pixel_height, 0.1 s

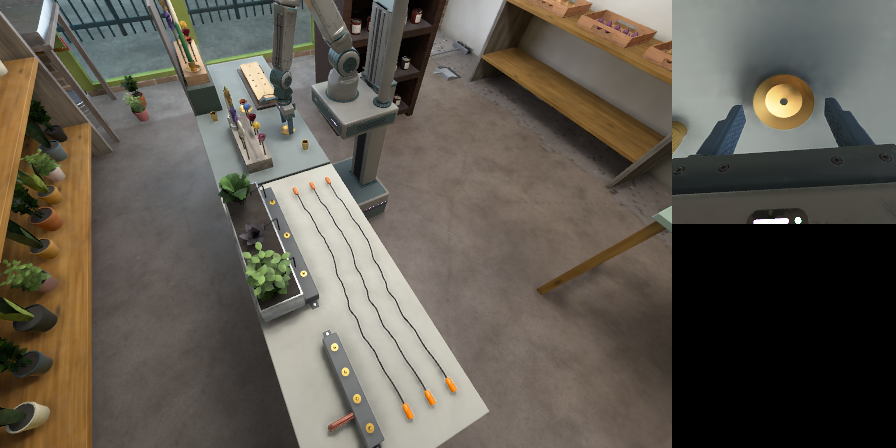R -197 838 1101, 0 100 0, -46 0 89, 82. Base. Camera 873, 3 83 55, 100 -4 0

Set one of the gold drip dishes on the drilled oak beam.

R287127020500500500497 B500500500
